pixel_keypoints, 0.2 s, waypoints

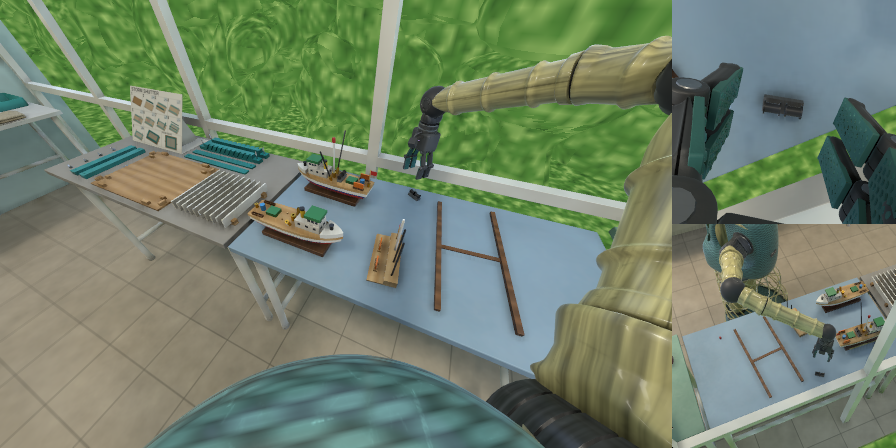R 301 -206 845, -1 71 70, -39 -65 65, 66. Base. Camera 1408, 0 -71 -71

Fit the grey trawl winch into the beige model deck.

R589384554589435552574419547
